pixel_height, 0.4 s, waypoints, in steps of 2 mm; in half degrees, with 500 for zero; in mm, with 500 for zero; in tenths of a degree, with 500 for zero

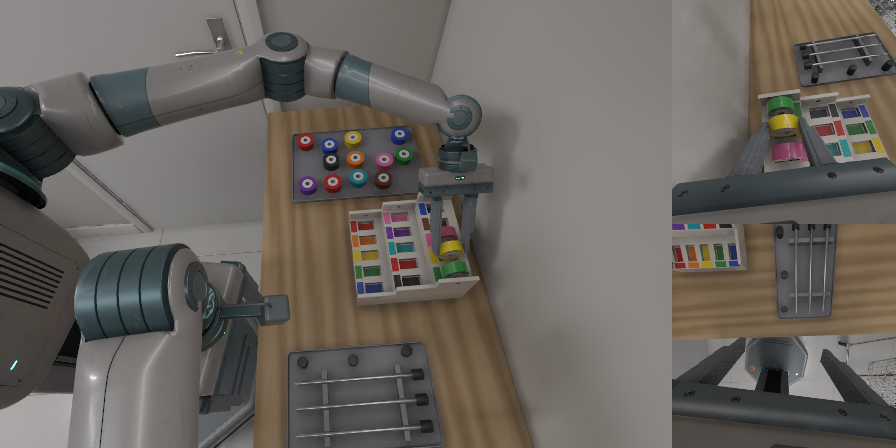R -151 495 71, 0 100 0, -11 0 -99, 128. L 216 623 281, 4 77 -64, -100 0 -7, 49. Base. Camera 1556, -3 88 48, 100 3 0

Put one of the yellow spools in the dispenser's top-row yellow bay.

R243345530500500500500 L448248461500500500496
